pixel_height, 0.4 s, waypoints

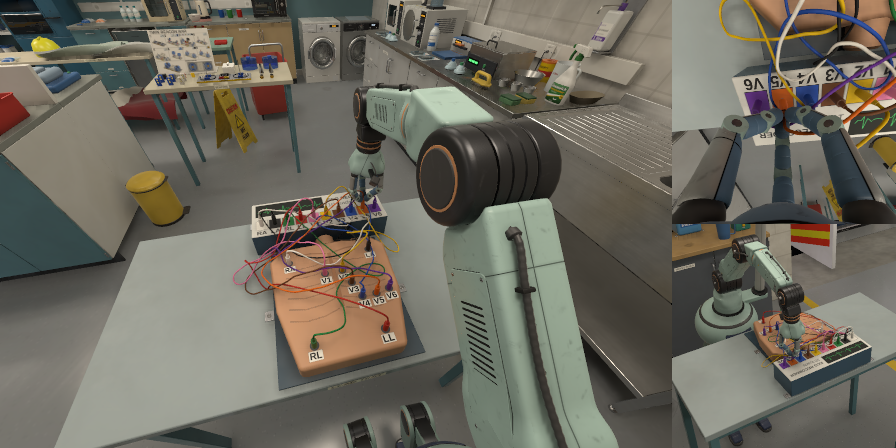R 77 457 558, -1 100 0, -92 -1 40, 2, tips 0 -10 146, 9 4 147, -6 1 146. Base. Head -13 46. Camera 587, 0 72 70, 100 0 0

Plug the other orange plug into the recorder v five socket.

R362197122500500500498t500513493i483491489m515494489 B500500500 E500500
